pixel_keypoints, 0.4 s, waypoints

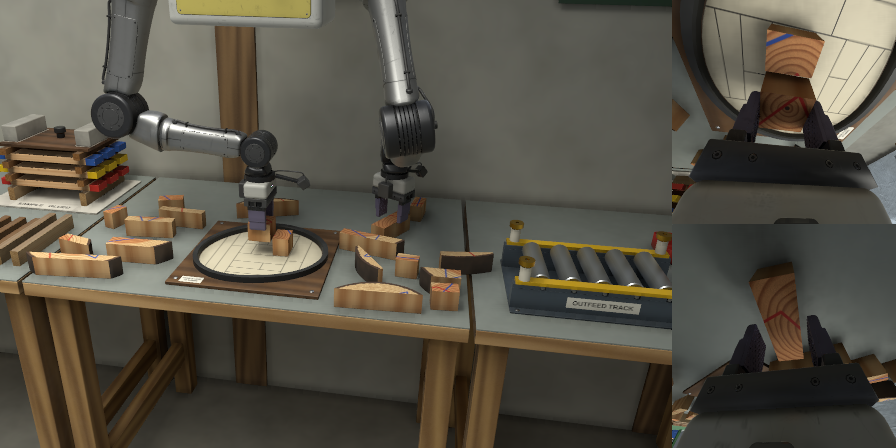R 144 -27 1541, -2 91 41, 78 27 -56, 53. L -176 -11 1420, -2 91 41, -16 40 -90, 52. Base. Camera 1454, 2 -92 -40

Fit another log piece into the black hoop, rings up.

R557422502543482502567493502 L426439509423518511430502506 B500500500
